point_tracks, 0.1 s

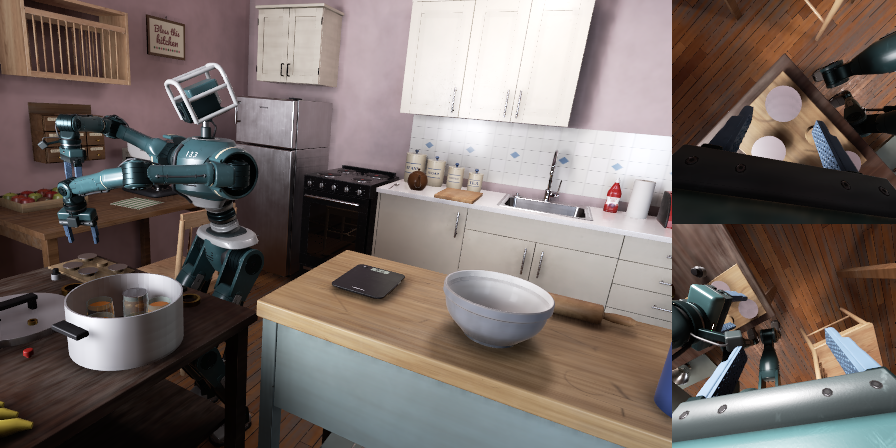R -975 -162 1597, -7 96 28, -73 -24 64, 100. L -915 56 1556, -9 86 50, 99 5 9, 76. Base. Camera 633, 8 -96 -27
0: (70.1, 147.1, 1.564)
1: (78.7, 182.4, 1.559)
2: (67.9, 176.7, 1.636)
10: (75.6, 209.4, 1.495)
11: (96.6, 239.0, 1.561)
12: (68.9, 237.8, 1.551)
base: (0.000, 0.000, 0.000)

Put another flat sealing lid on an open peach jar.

0: (70.0, 147.1, 1.564)
1: (78.7, 182.4, 1.559)
2: (67.9, 176.8, 1.636)
10: (75.3, 209.4, 1.498)
11: (96.0, 238.9, 1.563)
12: (68.2, 237.7, 1.554)
